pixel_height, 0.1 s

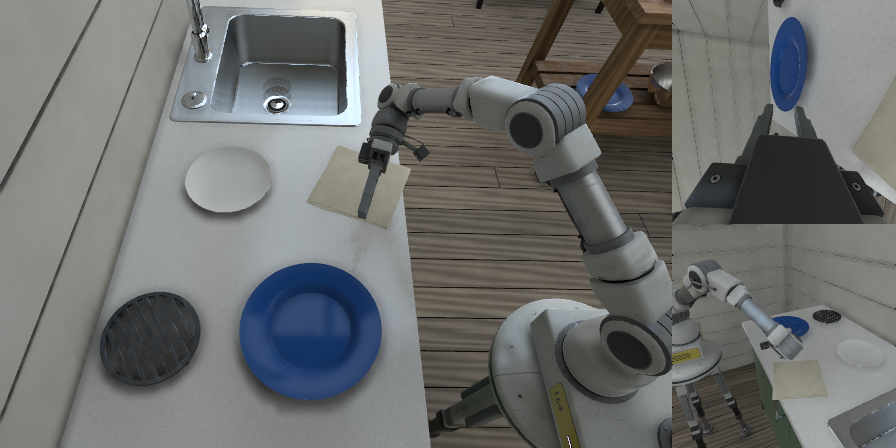R 87 722 517, -28 39 -88, 9 92 38, 32. Camera 835, 4 83 56, 100 -4 0

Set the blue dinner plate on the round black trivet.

R349220087483504503500
